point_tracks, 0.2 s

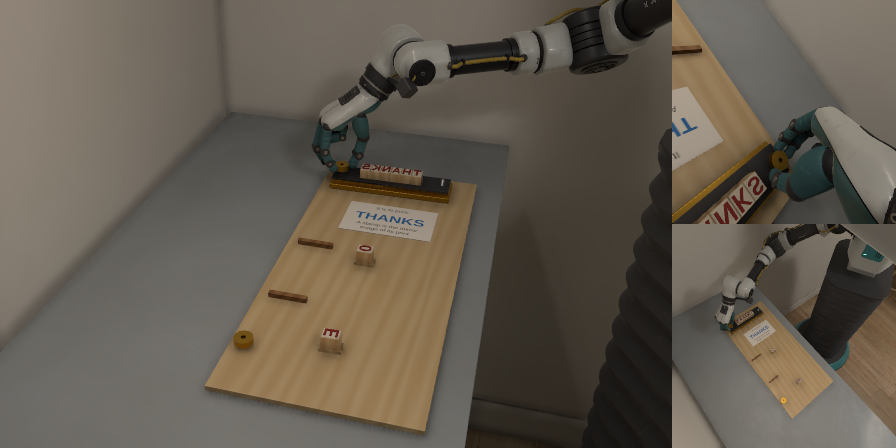R 11 -109 1316, -1 85 53, -98 9 -16, 20, tips 14 29 124, 23 64 125, 6 63 125, -10 40 63, -21 39 56. Base. Camera 654, 1 -85 -53
0: (342.2, 98.4, 1.252)
1: (352.4, 160.7, 1.319)
2: (330.3, 162.4, 1.313)
3: (0.014, 0.029, 0.124)
4: (0.023, 0.064, 0.125)
5: (0.006, 0.063, 0.125)
6: (-0.010, 0.040, 0.063)
7: (-0.021, 0.039, 0.056)
base: (0.000, 0.000, 0.000)

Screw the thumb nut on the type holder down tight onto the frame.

0: (342.1, 98.3, 1.251)
1: (348.0, 162.2, 1.313)
2: (334.4, 161.0, 1.317)
3: (0.015, 0.037, 0.122)
4: (0.023, 0.062, 0.124)
5: (0.006, 0.060, 0.123)
6: (-0.010, 0.040, 0.060)
7: (-0.020, 0.040, 0.054)
